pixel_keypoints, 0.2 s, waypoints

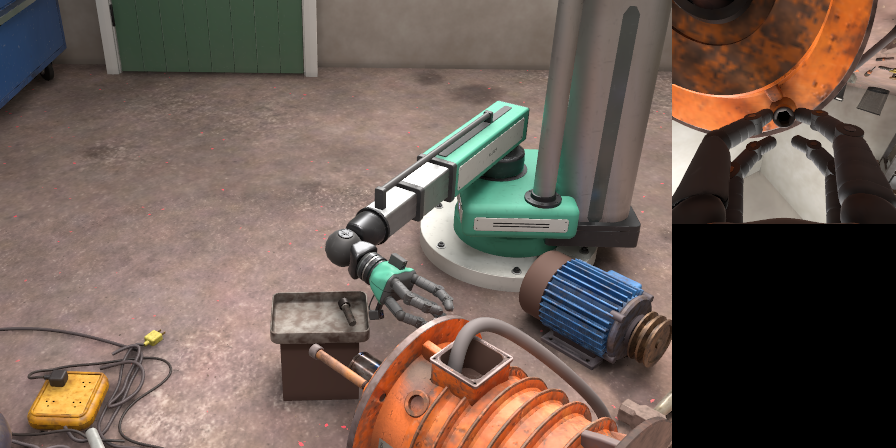R 183 164 1430, 68 48 -56, 67 -9 74, 22, tips 18 -19 147, 18 19 147, -18 16 147, -18 -17 146. Camera 1184, -1 -86 -51

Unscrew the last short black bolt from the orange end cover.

R552583500592638498608632501t500500499i500502500m500495500r500504500
